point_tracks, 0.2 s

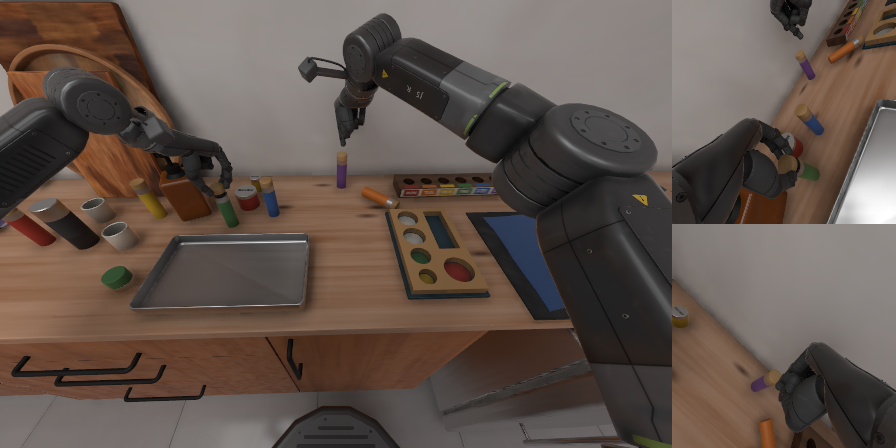R 21 -206 561, 0 71 70, -21 -69 70, 0, tips 21 44 80, 17 48 125, 6 44 74, -10 40 66, -22 39 60. L -264 -84 496, 0 71 70, -50 61 -62, 22, tips 15 -27 124, 24 -63 125, 6 -65 125, -10 -43 56, -22 -42 51. Base. Head 0 37. Camera 411, 0 -71 -71
0: (344.6, 86.0, 0.477)
1: (344.2, 142.4, 0.554)
2: (342.3, 139.0, 0.568)
3: (0.021, 0.044, 0.080)
4: (0.017, 0.048, 0.125)
5: (0.006, 0.044, 0.074)
6: (-0.010, 0.040, 0.066)
7: (-0.022, 0.039, 0.060)
10: (191.2, 130.9, 0.412)
11: (207.7, 190.0, 0.484)
12: (223.3, 180.4, 0.509)
13: (0.015, -0.027, 0.124)
14: (0.024, -0.063, 0.125)
15: (0.006, -0.065, 0.125)
16: (-0.010, -0.043, 0.056)
17: (-0.022, -0.042, 0.051)
base: (0.000, 0.000, 0.000)
head: (0.000, 0.650)

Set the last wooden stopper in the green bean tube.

5: (0.006, 0.043, 0.075)
10: (192.8, 134.4, 0.417)
11: (211.8, 190.5, 0.493)
12: (221.6, 184.5, 0.509)
13: (0.015, -0.037, 0.122)
14: (0.023, -0.059, 0.124)
15: (0.006, -0.060, 0.123)
17: (-0.022, -0.041, 0.051)
base: (0.000, 0.000, -0.001)
